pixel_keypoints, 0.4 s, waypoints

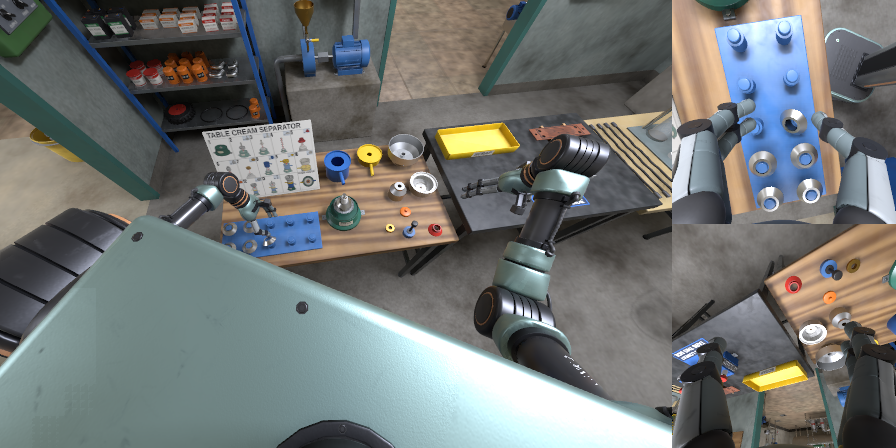R 448 -75 640, 7 20 98, -96 -25 12, 126, tips 0 -75 146, 12 74 147, -12 74 147. L -245 -1 825, 33 48 81, -7 87 -48, 62, tips 0 40 146, 12 -39 146, -12 -39 147. Base. Camera 872, 0 -45 -89

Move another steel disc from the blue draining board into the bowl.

R686435500682469500628451500m500500500 L405465528418514502434486503t500500500i500500500m500500500 B500500500
